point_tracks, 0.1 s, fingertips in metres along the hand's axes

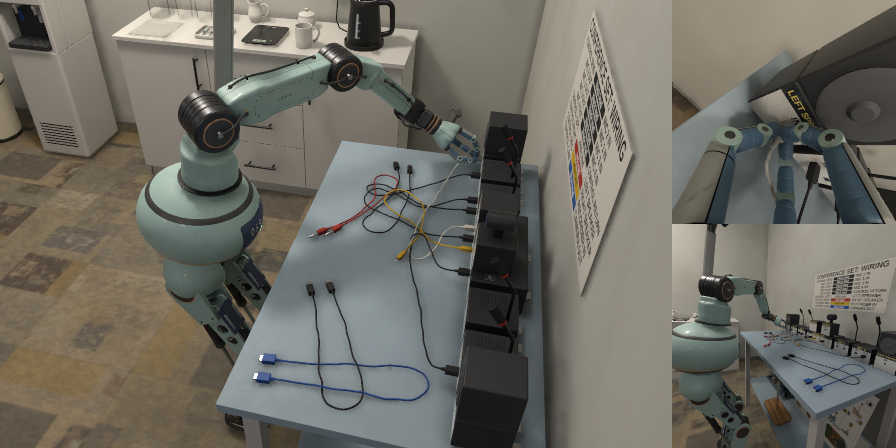R 437 -216 1837, 83 56 10, -3 22 -98, 5, tips 0 -12 145, 3 2 141, -11 9 145. Base. Camera 1027, 0 -78 -62
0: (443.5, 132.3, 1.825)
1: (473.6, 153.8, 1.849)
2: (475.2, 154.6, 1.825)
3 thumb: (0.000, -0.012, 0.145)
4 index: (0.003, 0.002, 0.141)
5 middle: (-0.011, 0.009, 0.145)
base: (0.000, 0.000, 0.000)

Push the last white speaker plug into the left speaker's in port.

0: (443.6, 132.5, 1.825)
1: (473.6, 153.9, 1.851)
2: (475.4, 154.9, 1.824)
3 thumb: (0.000, -0.015, 0.145)
4 index: (0.005, 0.004, 0.141)
5 middle: (-0.014, 0.010, 0.145)
